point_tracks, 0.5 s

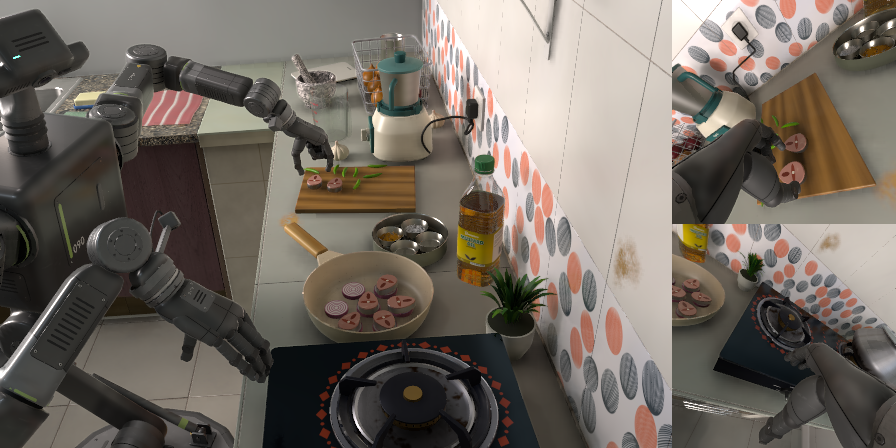R -155 189 920, 7 84 54, 98 6 -20, 96, tips 15 -12 123, 21 106 124, 4 106 125, -13 107 122, -28 104 102. L -53 -138 1627, 7 84 54, -99 14 -10, 33, tips 15 -14 124, 15 -80 126, 6 -43 74, -10 -41 66, -21 -39 59. Base. Camera 1631, -7 -84 -54
0: (210.2, 290.4, 0.855)
1: (186.3, 353.1, 0.932)
2: (264.1, 361.2, 0.908)
3: (0.015, -0.012, 0.123)
4: (0.021, 0.106, 0.124)
5: (0.004, 0.106, 0.125)
6: (-0.013, 0.107, 0.122)
7: (-0.028, 0.104, 0.102)
10: (309.5, 123.2, 1.563)
11: (303.3, 169.1, 1.625)
12: (324.3, 166.3, 1.630)
13: (0.015, -0.014, 0.124)
14: (0.015, -0.080, 0.126)
15: (0.006, -0.043, 0.074)
16: (-0.010, -0.041, 0.066)
17: (-0.021, -0.039, 0.059)
base: (0.000, 0.000, 0.000)

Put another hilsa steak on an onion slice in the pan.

0: (210.6, 290.3, 0.855)
1: (186.5, 353.1, 0.932)
2: (264.3, 361.2, 0.908)
10: (308.4, 128.1, 1.584)
11: (302.3, 173.3, 1.646)
12: (322.9, 170.2, 1.653)
13: (0.015, -0.013, 0.124)
14: (0.015, -0.080, 0.125)
15: (0.006, -0.043, 0.073)
